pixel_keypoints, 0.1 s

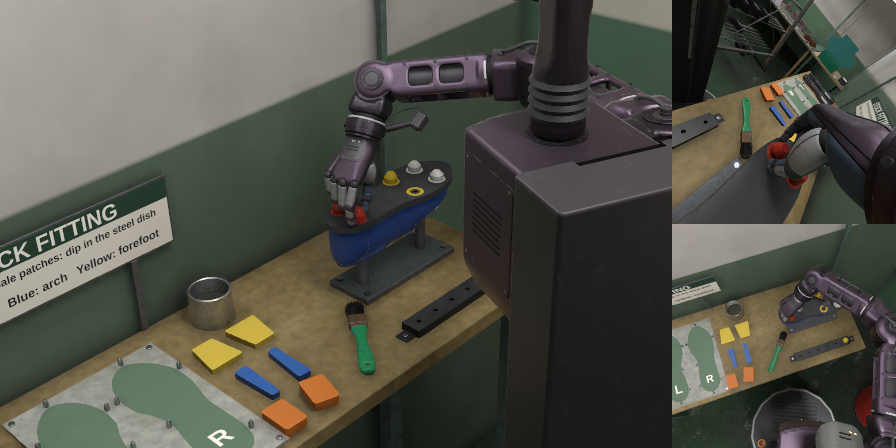R 35 -17 1607, 5 87 50, -49 46 -74, 17, tips 13 19 105, 13 60 105, 6 37 62, -8 34 55, -18 33 50. Base. Camera 959, -5 -86 -50

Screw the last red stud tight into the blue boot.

R519378500526476499518489502t500506500i500495500m500500500r500500499l500500499 B500500500
